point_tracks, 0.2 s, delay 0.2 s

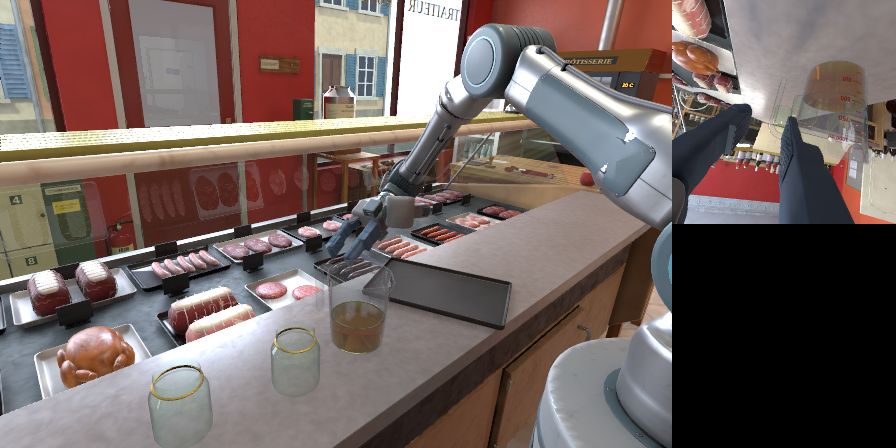R 25 70 834, -57 68 -46, 75 21 -63, 38. Camera 473, 2 -94 -33
0: (377.0, 217.5, 0.888)
1: (336.6, 252.7, 0.852)
2: (357.9, 259.9, 0.816)

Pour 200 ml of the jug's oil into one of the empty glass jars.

0: (374.3, 219.6, 0.893)
1: (336.1, 256.0, 0.852)
2: (358.4, 262.5, 0.818)
